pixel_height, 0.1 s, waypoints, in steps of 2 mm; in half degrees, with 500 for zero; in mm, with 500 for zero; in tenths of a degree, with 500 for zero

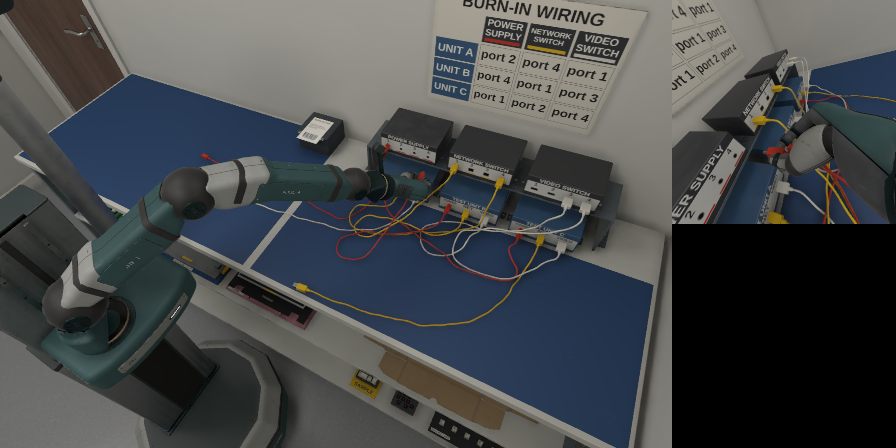R 142 802 765, 33 51 80, 85 21 -48, 1, tips 16 35 124, 17 57 126, 7 45 63. Base. Camera 1819, -8 78 62, 100 10 0

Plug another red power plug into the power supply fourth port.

R420166511502497503499t502517494i502481493m500500500 B500500500
